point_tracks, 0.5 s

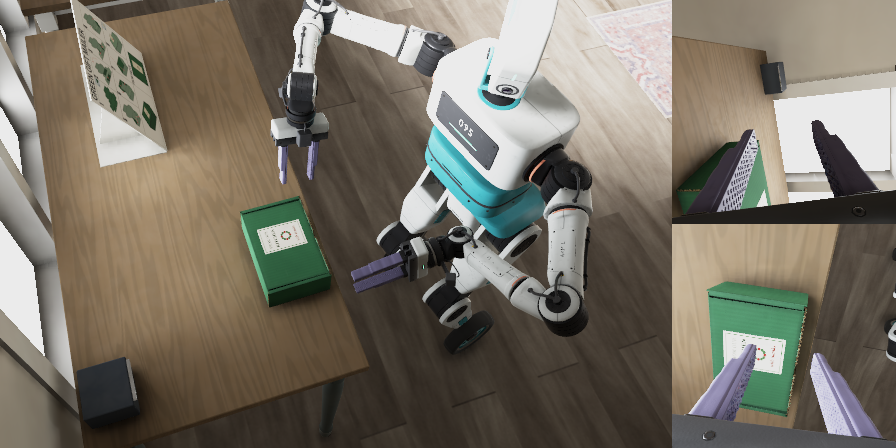R -98 -122 1606, -9 72 69, 93 -18 31, 60. L 53 133 1489, -93 35 -8, -11 -47 -88, 60. Base. Camera 1514, 6 -53 -85
0: (298.3, 135.6, 1.523)
1: (280.6, 177.0, 1.594)
2: (311.2, 171.9, 1.619)
10: (405.5, 262.0, 1.498)
11: (356.3, 273.4, 1.454)
12: (358.9, 286.9, 1.524)
base: (0.000, 0.000, 0.000)

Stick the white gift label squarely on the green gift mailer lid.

0: (297.9, 130.1, 1.519)
1: (280.5, 171.7, 1.591)
2: (311.1, 166.4, 1.615)
10: (407.3, 263.4, 1.494)
11: (358.0, 274.8, 1.449)
12: (360.5, 288.4, 1.519)
